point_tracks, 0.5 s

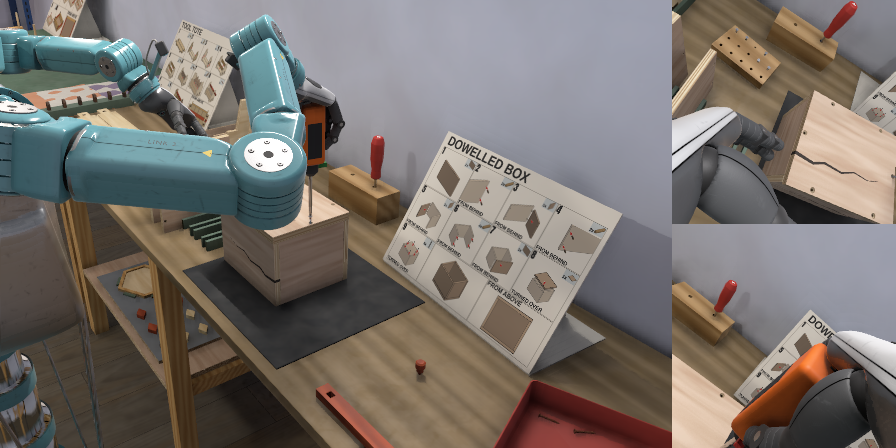R -43 -141 1151, -3 83 55, 82 -30 49, 34, tips 23 22 124, 20 72 125, 4 70 124. L -270 -156 1295, 54 73 -42, -34 -27 -90, 96, tips 15 12 123, 21 -106 124, 4 -106 125. Base. Camera 739, 1 -88 -48
0: (311.2, 75.8, 1.085)
1: (297.1, 145.6, 1.138)
2: (323.3, 138.2, 1.165)
3: (0.023, 0.022, 0.124)
4: (0.020, 0.072, 0.125)
5: (0.004, 0.070, 0.124)
10: (170.7, 102.7, 1.346)
11: (180.8, 131.4, 1.243)
12: (212.2, 153.8, 1.348)
13: (0.015, 0.012, 0.123)
14: (0.021, -0.106, 0.124)
15: (0.004, -0.106, 0.125)
base: (0.000, 0.000, 0.000)

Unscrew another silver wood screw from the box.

0: (311.3, 65.8, 1.077)
1: (300.8, 135.4, 1.134)
2: (319.8, 130.2, 1.153)
3: (0.022, 0.058, 0.110)
4: (0.020, 0.047, 0.117)
5: (0.004, 0.060, 0.121)
10: (170.8, 102.7, 1.346)
11: (180.9, 131.4, 1.243)
12: (212.3, 153.7, 1.348)
13: (0.016, 0.012, 0.124)
15: (0.004, -0.107, 0.125)
